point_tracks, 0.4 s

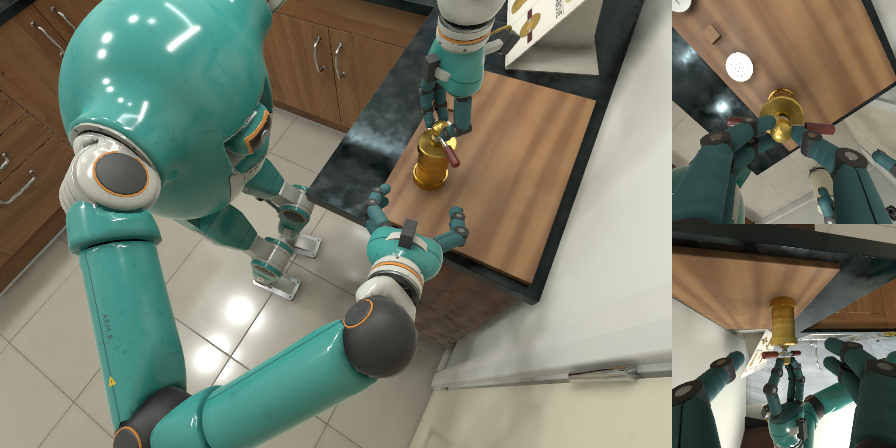R 120 -26 500, 34 -57 75, -94 -24 24, 88, tips 0 -53 145, 12 52 147, -12 52 146. L 165 -154 534, 12 44 89, 31 83 -46, 15, tips 0 16 145, 12 -17 146, -12 -16 146. Base. Camera 1407, -11 -44 -89
0: (401.2, 258.0, 0.410)
1: (455.3, 213.7, 0.487)
2: (381.4, 196.6, 0.513)
3: (0.000, -0.053, 0.145)
4: (0.012, 0.052, 0.147)
5: (-0.012, 0.052, 0.146)
10: (456.1, 56.7, 0.428)
11: (446.4, 132.1, 0.526)
12: (436.1, 116.3, 0.542)
13: (0.000, 0.016, 0.145)
14: (0.012, -0.017, 0.146)
15: (-0.012, -0.016, 0.146)
base: (0.000, 0.000, 0.000)

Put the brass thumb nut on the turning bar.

0: (401.4, 258.1, 0.410)
1: (455.4, 213.8, 0.487)
2: (381.5, 196.7, 0.513)
4: (0.012, 0.052, 0.146)
5: (-0.012, 0.053, 0.147)
10: (454.1, 58.6, 0.430)
11: (437.3, 129.9, 0.533)
12: (442.2, 120.8, 0.540)
13: (0.000, 0.000, 0.138)
14: (0.012, -0.003, 0.141)
15: (-0.012, -0.003, 0.141)
